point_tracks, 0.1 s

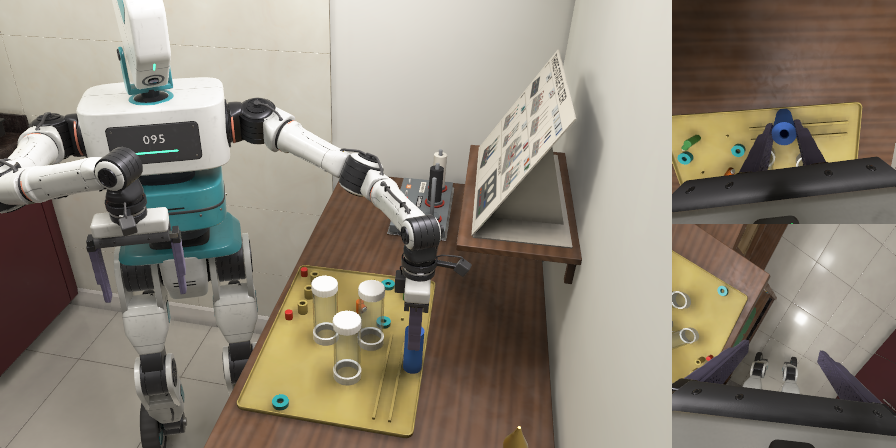R -365 126 1194, 1 85 53, -99 10 -14, 128. L 164 236 1307, 2 85 52, -15 52 -84, 38. Base. Camera 985, -1 -85 -53
0: (133.0, 236.4, 1.131)
1: (183.9, 284.4, 1.204)
2: (104.5, 293.4, 1.184)
10: (416.4, 290.0, 1.244)
11: (412.8, 344.9, 1.283)
12: (414.0, 326.5, 1.331)
base: (0.000, 0.000, 0.000)

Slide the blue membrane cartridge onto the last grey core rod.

10: (416.5, 288.0, 1.242)
11: (413.1, 341.0, 1.286)
12: (414.0, 326.7, 1.323)
